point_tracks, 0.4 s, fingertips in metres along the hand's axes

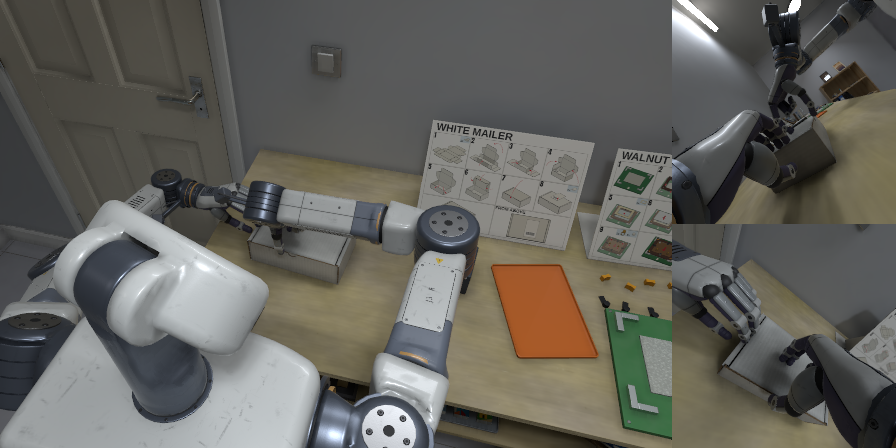R -108 31 1090, -2 71 70, 33 -66 68, 54, tips 14 13 124, 23 81 125, 7 83 125, -10 41 62, -22 40 55. L -194 1 1150, 74 60 31, -61 39 69, 30, tips 15 -24 124, 21 -69 125, 5 -69 125, -13 -70 122, -27 -72 109. Base. Camera 894, 2 -69 -72
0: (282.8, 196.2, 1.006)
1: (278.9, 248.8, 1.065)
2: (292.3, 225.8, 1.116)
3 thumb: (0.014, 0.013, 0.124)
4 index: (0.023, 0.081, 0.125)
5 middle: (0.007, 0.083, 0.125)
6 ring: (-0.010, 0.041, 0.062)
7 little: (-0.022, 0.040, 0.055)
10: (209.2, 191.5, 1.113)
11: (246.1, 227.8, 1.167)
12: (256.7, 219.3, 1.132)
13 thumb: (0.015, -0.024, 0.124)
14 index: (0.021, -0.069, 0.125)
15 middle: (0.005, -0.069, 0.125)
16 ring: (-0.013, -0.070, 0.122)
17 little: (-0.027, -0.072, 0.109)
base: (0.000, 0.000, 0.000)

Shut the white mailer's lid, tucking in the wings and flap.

0: (287.0, 193.7, 1.027)
1: (279.1, 248.9, 1.069)
2: (292.8, 229.9, 1.127)
3 thumb: (0.014, 0.012, 0.124)
5 middle: (0.006, 0.083, 0.126)
7 little: (-0.021, 0.040, 0.055)
10: (210.7, 194.5, 1.120)
11: (248.1, 229.7, 1.170)
12: (255.8, 223.9, 1.146)
13 thumb: (0.015, -0.024, 0.125)
14 index: (0.021, -0.059, 0.123)
15 middle: (0.004, -0.060, 0.123)
